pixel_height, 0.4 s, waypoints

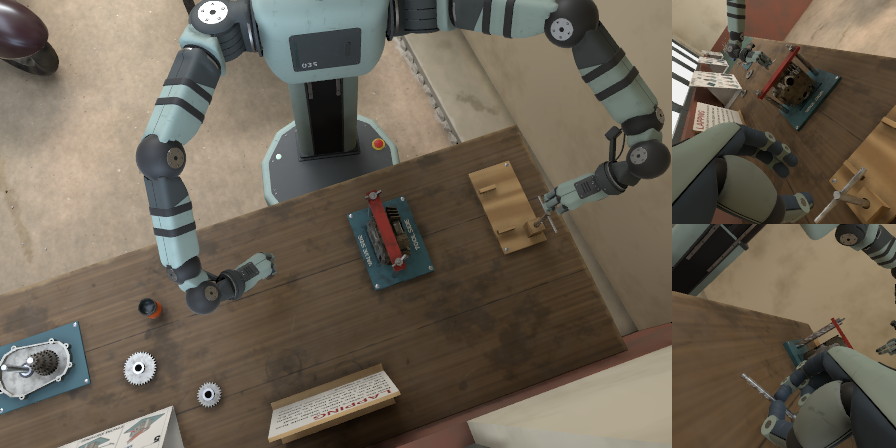R -188 1282 306, 24 96 13, 73 -26 63, 0, tips 15 31 90, 16 43 92, 5 38 52, -8 36 47. L 438 1122 406, 0 100 1, 96 0 29, 25, tips 12 -20 104, 20 -59 105, 5 -58 105, -9 -34 55. Base. Camera 1335, -2 95 31, 100 2 0

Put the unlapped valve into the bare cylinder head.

R284265051514547484501t500504498i501496498m500500500r500500500 L559201212500500500499t500500500i500500500m500500500r500500500 B500500500
